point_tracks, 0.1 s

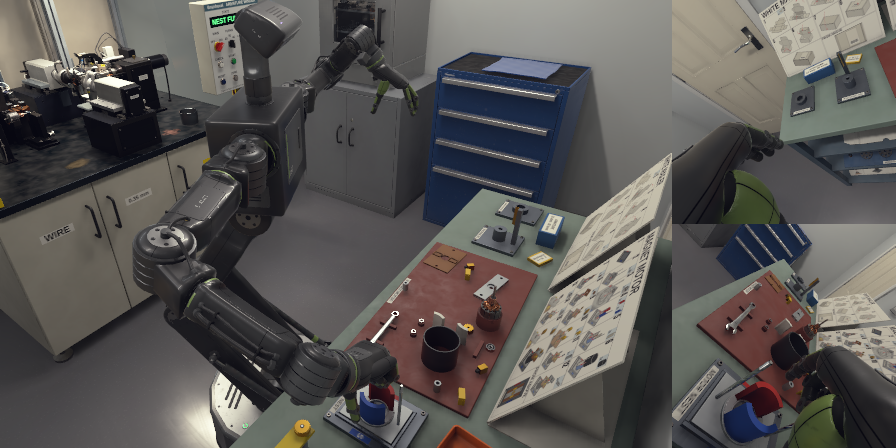R 60 283 811, 26 78 58, 53 -61 59, 62, tips 15 -7 124, 15 98 125, 6 43 75, -10 40 66, -22 39 60. L 171 -338 1412, 1 85 53, -99 -7 13, 96, tips 15 12 123, 21 -106 124, 4 -106 125, -13 -107 122, -28 -104 102. Base. Camera 775, -1 -85 -53
0: (353.6, 344.1, 0.742)
1: (358.2, 408.2, 0.787)
2: (381.4, 369.0, 0.835)
3: (0.015, -0.007, 0.124)
4: (0.015, 0.098, 0.125)
5: (0.006, 0.043, 0.075)
6: (-0.010, 0.040, 0.066)
7: (-0.022, 0.039, 0.060)
10: (394.7, 69.0, 1.348)
11: (373.0, 109.2, 1.419)
12: (412.0, 110.7, 1.404)
13: (0.015, 0.012, 0.123)
14: (0.021, -0.106, 0.124)
15: (0.004, -0.106, 0.125)
16: (-0.013, -0.107, 0.122)
17: (-0.028, -0.104, 0.102)
base: (0.000, 0.000, 0.000)

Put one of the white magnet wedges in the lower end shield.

0: (366.4, 321.5, 0.751)
1: (369.6, 382.6, 0.800)
2: (389.0, 354.1, 0.838)
3: (0.015, 0.006, 0.124)
4: (0.015, 0.086, 0.125)
7: (-0.021, 0.039, 0.060)
10: (394.5, 68.9, 1.348)
11: (372.8, 109.1, 1.419)
12: (411.9, 110.6, 1.404)
